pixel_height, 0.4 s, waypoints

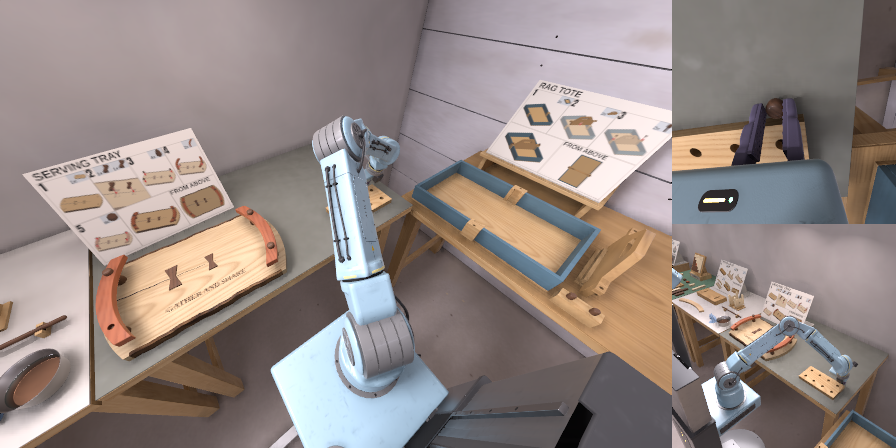R 128 590 758, -21 94 28, 79 0 61, 21. Base. Camera 616, 0 75 66, 100 0 0

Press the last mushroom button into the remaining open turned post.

R366178044500500500480 B500500500
